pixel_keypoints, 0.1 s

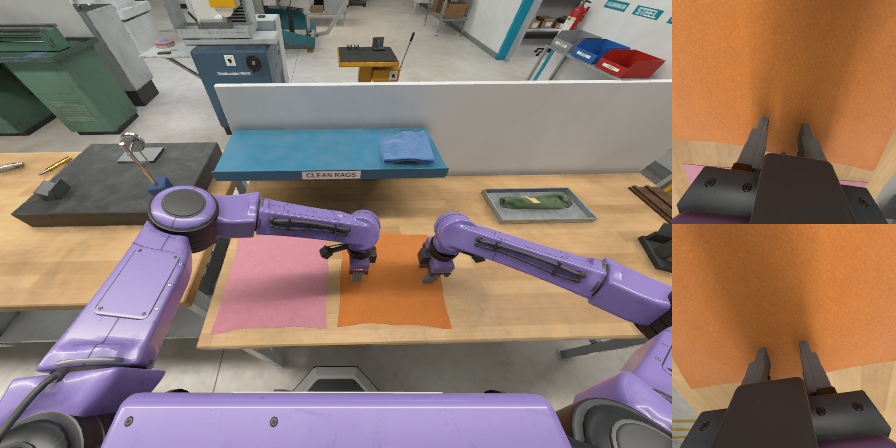R 269 145 671, 0 62 79, 3 -79 62, 40. L 60 140 673, 0 61 79, -2 79 -61, 40. Base. Head 0 52. Camera 634, 0 -62 -79

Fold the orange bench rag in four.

R603541505 L522538504 B500500500
